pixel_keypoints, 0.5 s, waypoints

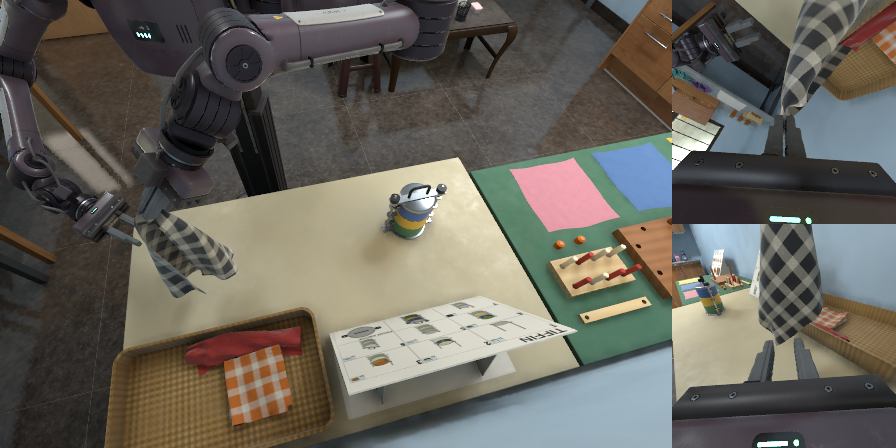R -457 27 742, 90 44 1, -39 79 -47, 24. L -294 -23 501, -63 61 48, 65 75 -10, 2. Base. Camera 844, 1 -51 -86

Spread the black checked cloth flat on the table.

R256489489310507493298531493 L340400472320481505317467510 B500500500
